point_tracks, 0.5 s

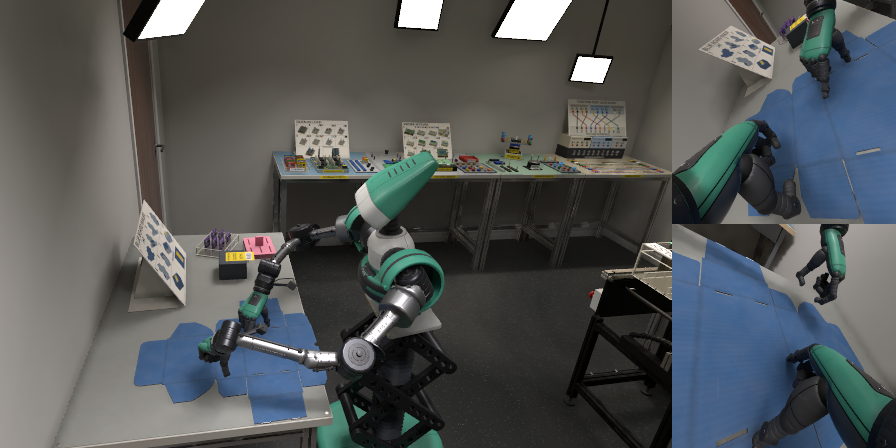R -270 367 1594, -6 92 39, -43 32 -84, 78, tips 22 -17 122, 17 108 123, 6 44 75, -10 40 66, -21 39 60. L -332 409 1363, -9 89 45, 54 42 -73, 31, tips 16 -15 107, 16 -79 108, 6 -44 74, -10 -40 66, -21 -39 60. Base. Camera 1845, 7 -92 -40
0: (254.6, 301.7, 1.548)
1: (262.9, 324.9, 1.635)
2: (246.1, 340.0, 1.553)
3: (0.022, -0.017, 0.122)
4: (0.017, 0.108, 0.123)
5: (0.006, 0.044, 0.075)
6: (-0.010, 0.040, 0.066)
7: (-0.021, 0.039, 0.060)
10: (218.5, 332.5, 1.310)
11: (222.4, 371.2, 1.345)
12: (216.0, 359.8, 1.382)
13: (0.016, -0.015, 0.107)
14: (0.016, -0.079, 0.108)
15: (0.006, -0.044, 0.074)
16: (-0.010, -0.040, 0.066)
17: (-0.021, -0.039, 0.060)
base: (0.000, 0.000, 0.000)

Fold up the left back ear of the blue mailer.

0: (251.7, 303.2, 1.557)
1: (258.5, 327.4, 1.638)
2: (244.6, 339.9, 1.570)
3: (0.005, -0.003, 0.125)
4: (0.013, 0.105, 0.124)
6: (-0.010, 0.041, 0.067)
7: (-0.022, 0.039, 0.060)
10: (218.0, 342.2, 1.297)
11: (220.9, 381.4, 1.331)
12: (217.2, 368.7, 1.372)
